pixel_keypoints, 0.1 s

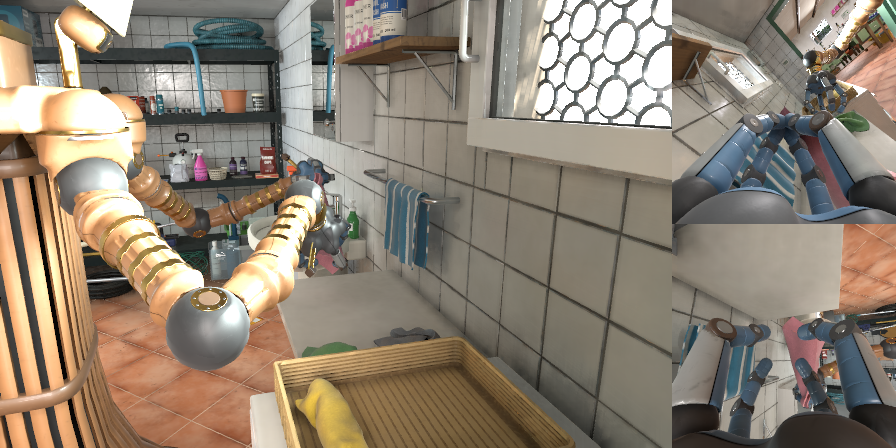R -26 71 1249, 14 43 89, -62 -66 42, 59, tips 0 -40 179, 40 0 179, 0 39 179, -40 0 179. L -52 -143 1487, 25 7 -96, -97 8 -25, 2, tips 0 12 178, 8 1 178, 0 -9 176, -12 -3 178. Base. Camera 611, -1 -97 -25

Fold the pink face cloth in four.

R481510500500557499479523501t500500500i500500500m500500500r500500500 L474431500480430501485429499t500482489i476499483m500522485r525504483 B500500500
